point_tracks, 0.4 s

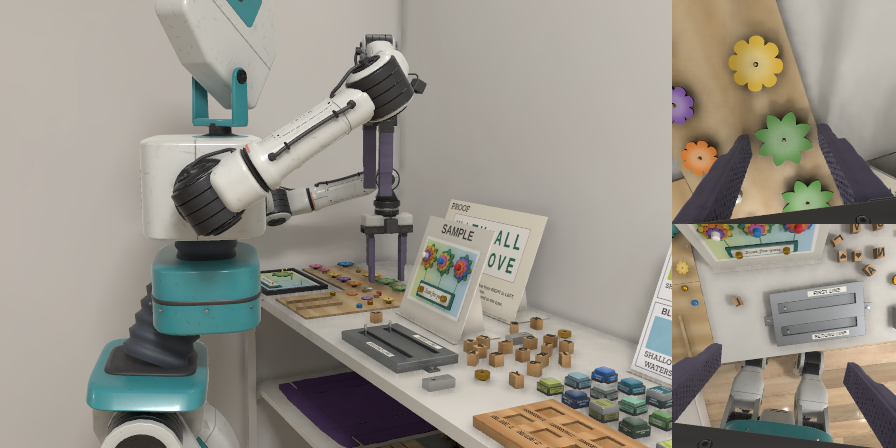R 80 -74 1439, 0 99 15, 16 15 -98, 128. L 132 138 1925, 0 99 15, 97 -4 25, 69. Base. Camera 448, 0 -99 -15
0: (376.5, 123.3, 1.420)
1: (368.1, 181.5, 1.511)
2: (384.5, 189.1, 1.367)
10: (385.6, 230.6, 1.908)
11: (401.4, 274.8, 1.936)
12: (369.1, 276.8, 1.914)
base: (0.000, 0.000, 0.000)

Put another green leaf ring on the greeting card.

10: (385.6, 230.6, 1.907)
11: (398.6, 274.9, 1.934)
12: (372.0, 276.6, 1.916)
